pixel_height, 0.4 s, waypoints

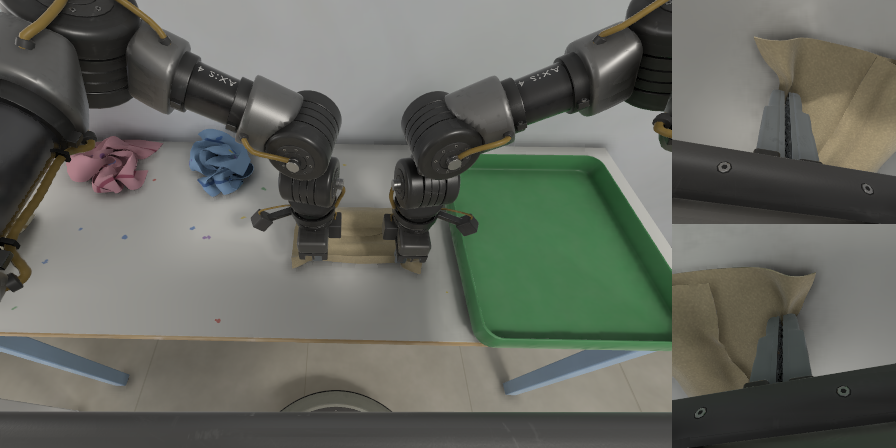R 124 546 309, 0 100 0, -2 0 -100, 2. L -35 546 314, 0 100 0, 3 0 100, 2. Base. Head 0 55. Camera 568, 0 82 57, 100 0 0

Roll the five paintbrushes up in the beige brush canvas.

R402242048498500499501 L316241049497499501501 B500500500 E500500
